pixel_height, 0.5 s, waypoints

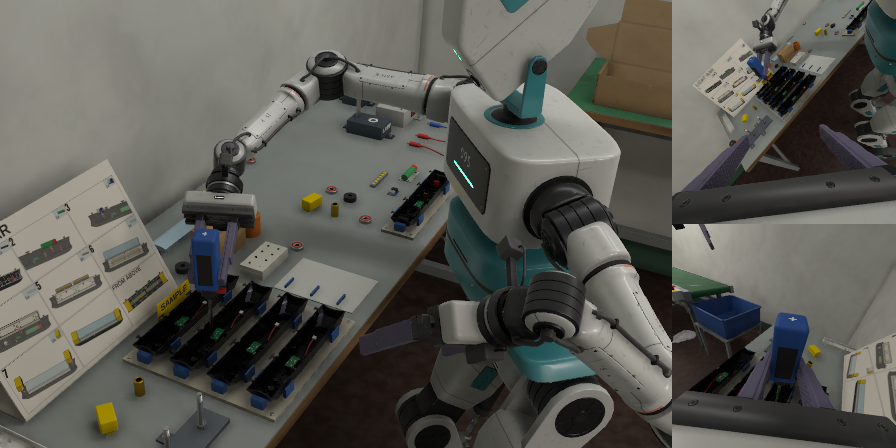R -204 846 1212, -7 44 -90, -100 0 8, 42. L 118 721 880, -53 67 53, 84 34 41, 128. Base. Camera 1009, 1 52 86, 100 -3 0

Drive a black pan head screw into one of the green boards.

R208279155501500499490 L408345288500500500500 B500500500
